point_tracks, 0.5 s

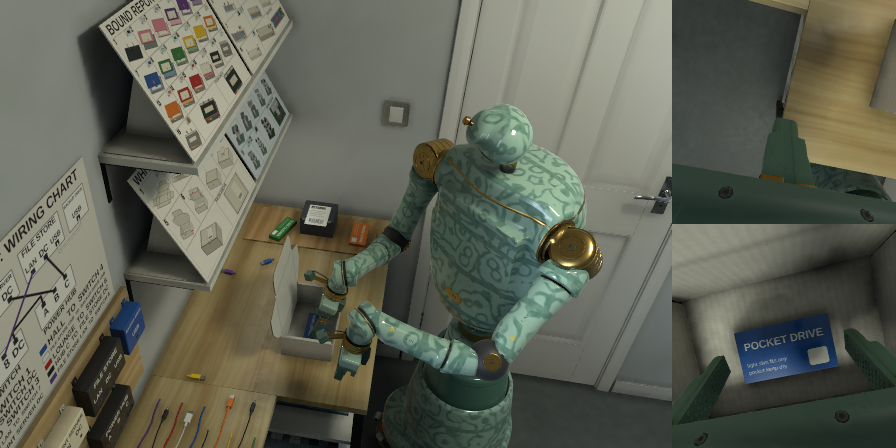R -56 282 1820, -39 70 60, 15 -60 79, 110. L 8 377 1546, -30 74 60, 16 -59 80, 0. Base. Camera 1375, 5 -79 -61
0: (332.0, 292.8, 1.748)
1: (312.3, 334.6, 1.768)
2: (320.0, 303.0, 1.871)
10: (353.2, 343.5, 1.473)
11: (338.8, 370.2, 1.554)
12: (337.6, 376.4, 1.538)
base: (0.000, 0.000, 0.000)

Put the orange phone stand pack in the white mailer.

0: (339.8, 258.4, 1.757)
1: (327.4, 301.9, 1.783)
2: (325.0, 271.8, 1.876)
10: (353.3, 343.5, 1.473)
11: (338.9, 370.1, 1.554)
12: (337.6, 376.4, 1.538)
